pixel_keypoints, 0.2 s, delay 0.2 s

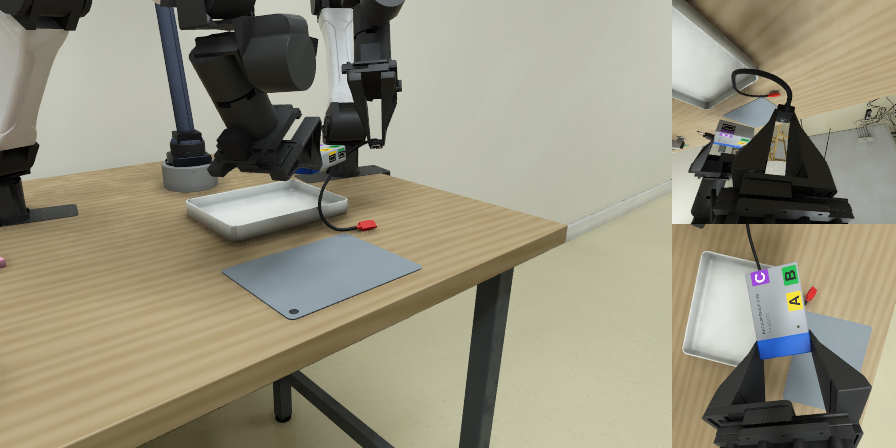R -52 -84 667, 28 66 70, 89 9 -45, 60. L 64 -136 802, 2 99 -15, 99 -4 -14, 19. Camera 263, 1 -94 -34

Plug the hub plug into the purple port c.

R470271563480381552524381557 L547253522549357523533358531
